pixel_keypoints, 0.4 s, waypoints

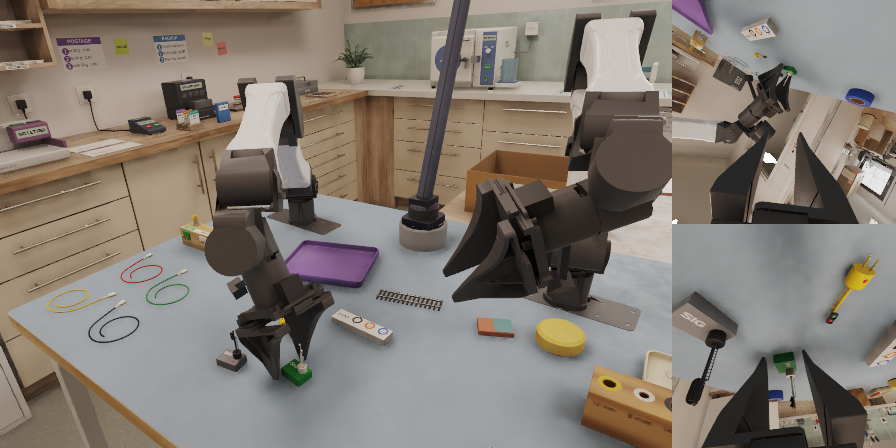R -67 189 602, 40 92 4, 69 -33 64, 46. L 140 67 505, -90 36 22, 7 65 -76, 36. Camera 424, -6 -91 -40

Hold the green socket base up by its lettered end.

R415585499441714517460694483 L725531500626614500612560501
